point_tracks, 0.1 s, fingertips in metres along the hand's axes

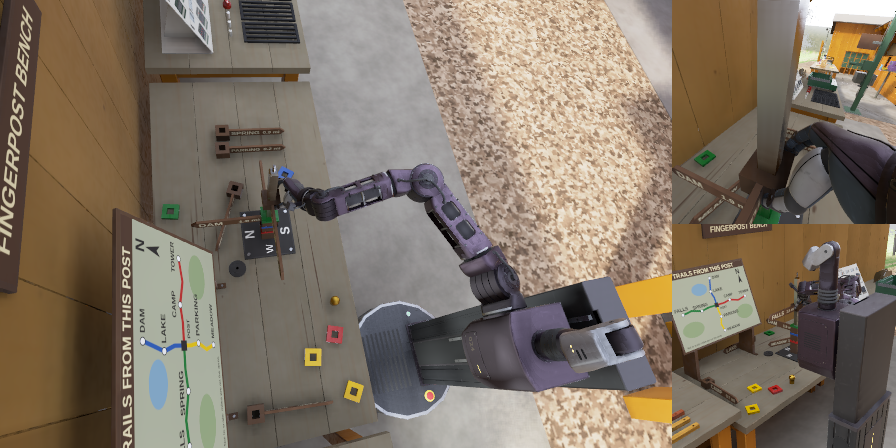R -175 -78 1089, -69 34 63, -18 -93 30, 43, tips 11 9 105, 19 65 105, 6 65 105, -9 36 47, -18 35 43. Base. Camera 1303, 20 -36 -91
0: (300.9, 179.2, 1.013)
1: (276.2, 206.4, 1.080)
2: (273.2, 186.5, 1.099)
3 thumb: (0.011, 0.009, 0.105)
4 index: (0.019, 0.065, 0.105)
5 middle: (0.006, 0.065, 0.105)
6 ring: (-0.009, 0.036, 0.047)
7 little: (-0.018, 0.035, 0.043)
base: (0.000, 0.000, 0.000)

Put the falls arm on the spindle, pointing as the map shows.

0: (299.2, 186.4, 1.053)
1: (275.2, 210.0, 1.122)
2: (273.0, 195.2, 1.137)
3 thumb: (0.016, 0.057, 0.086)
4 index: (0.017, 0.040, 0.098)
5 middle: (0.004, 0.040, 0.095)
